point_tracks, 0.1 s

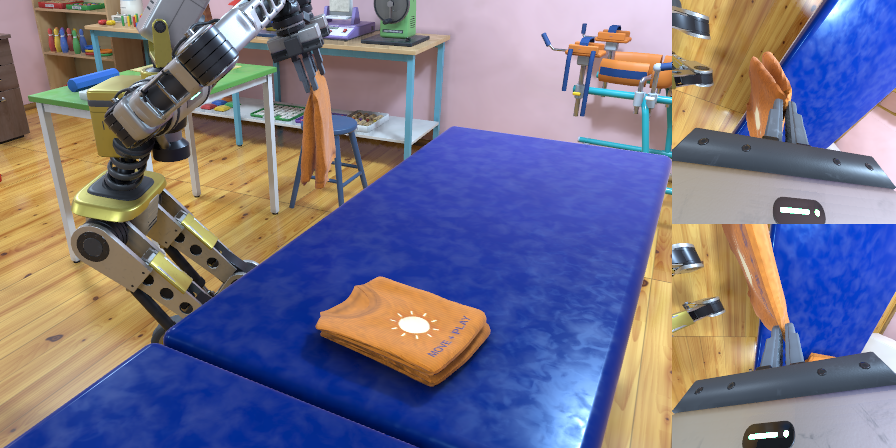R -56 -305 1357, 32 86 39, 94 -26 -20, 6. L -43 -375 1504, 32 87 39, 94 -26 -20, 6. Base. Camera 615, -1 -90 -43
0: (290.9, 31.1, 1.311)
1: (304.3, 86.4, 1.360)
2: (315.3, 82.9, 1.354)
10: (300.7, 21.0, 1.458)
11: (322.4, 68.1, 1.502)
12: (312.4, 71.3, 1.507)
base: (0.000, 0.000, 0.000)

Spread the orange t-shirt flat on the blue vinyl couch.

0: (290.6, 30.9, 1.310)
1: (304.0, 86.3, 1.360)
2: (315.2, 82.7, 1.354)
10: (300.5, 20.9, 1.458)
11: (322.1, 68.0, 1.502)
12: (312.3, 71.2, 1.507)
base: (0.021, 0.002, 0.124)
